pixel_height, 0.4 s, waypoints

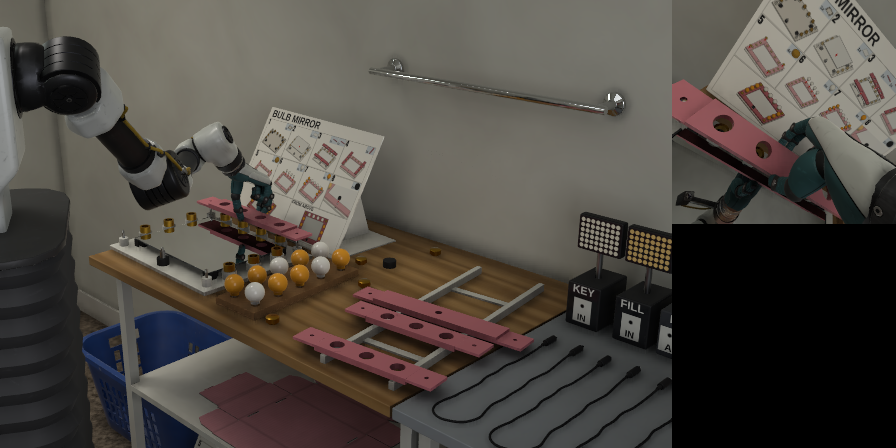R -206 706 2064, 0 100 0, 73 0 68, 43, tips 15 18 124, 24 77 125, 6 77 125, -10 43 56, -22 42 51. Base. Camera 779, 0 34 94, 100 1 0

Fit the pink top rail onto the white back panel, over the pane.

R250216061500500500485t504542484i498477494m499478493r500499500l501500500 B500500500
